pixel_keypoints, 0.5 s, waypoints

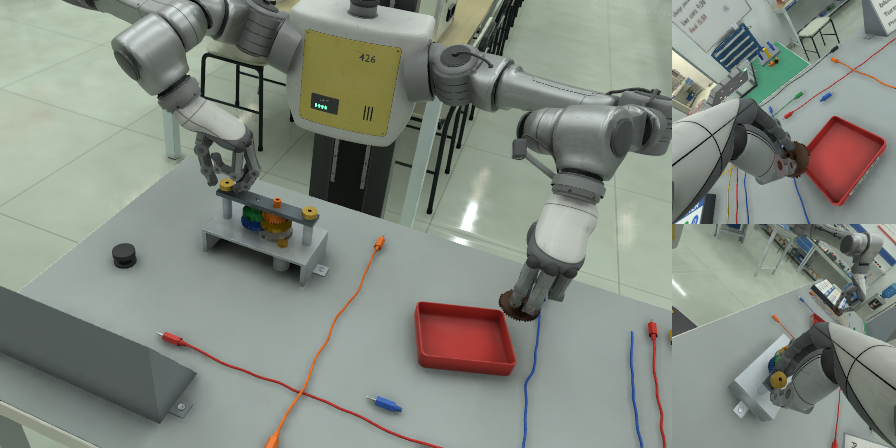R -181 -73 915, -11 79 60, 98 17 -4, 28, tips 15 28 134, 26 72 135, 7 72 135, -11 44 71. L 262 99 770, -11 78 61, 36 -54 76, 9, tips 16 -36 134, 26 -63 136, 7 -61 136, -11 -46 63. Camera 648, 11 -79 -61

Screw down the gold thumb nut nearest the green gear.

R391337500376441484404428518t500500500m500501500r500500499 L717505500687599496686613505t500494498i499505499m500502499r500500500
